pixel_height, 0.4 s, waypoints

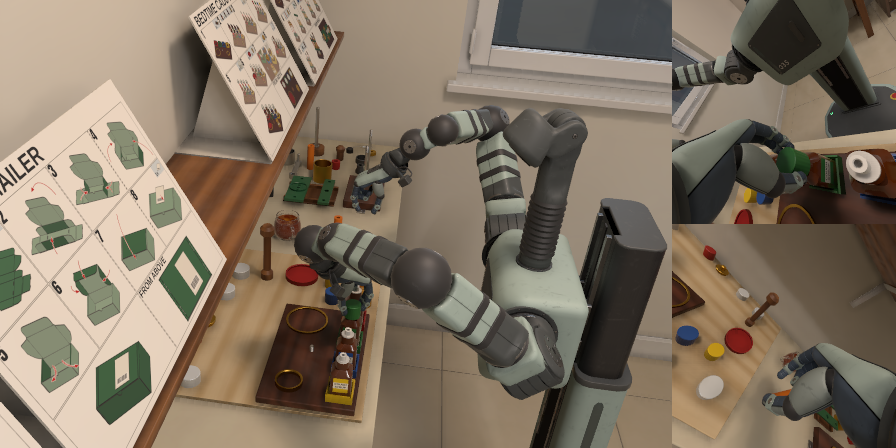R 116 796 1440, 0 100 -1, -96 0 26, 15, tips 13 20 104, 13 58 105, 5 37 62, -8 34 55. L 85 856 1132, 0 100 1, -83 1 -56, 27, tips 12 -18 104, 20 -57 105, 5 -57 105, -8 -36 47. Base. Camera 977, 3 51 86, 100 -6 0

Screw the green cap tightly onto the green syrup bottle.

R365207181500500500501t500500500i500500500m500500500r500500500 L353306121500507500503t500501500i500499500m499498500r500501500 B500500500
